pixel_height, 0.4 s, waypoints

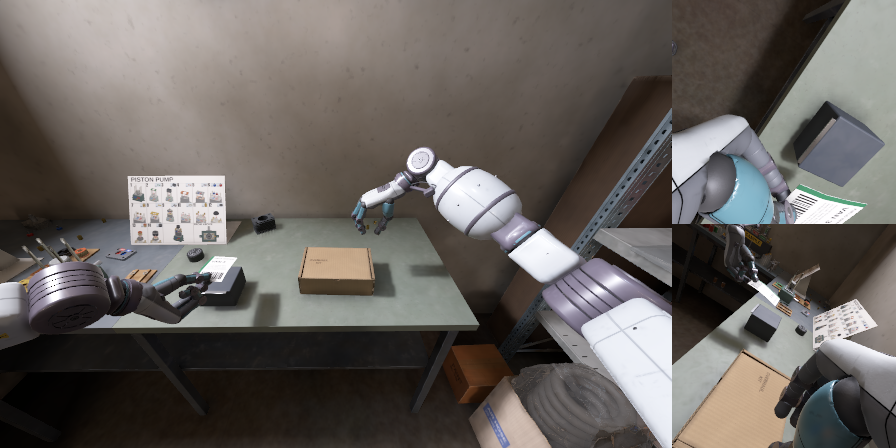R 114 419 618, -10 99 1, -99 -10 6, 27, tips 22 35 153, 30 82 154, 6 82 154. L -343 447 419, 42 19 89, -1 -98 21, 0, tips 22 -51 152, 25 -67 155, 8 -54 82. Base. Head 0 33. Camera 625, 0 54 84, 100 0 0

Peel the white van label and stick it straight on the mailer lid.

R366224206500496498499t500501500i500500500m500500500 L248270173500500500500t501494498i501505498m500499498 B501500500
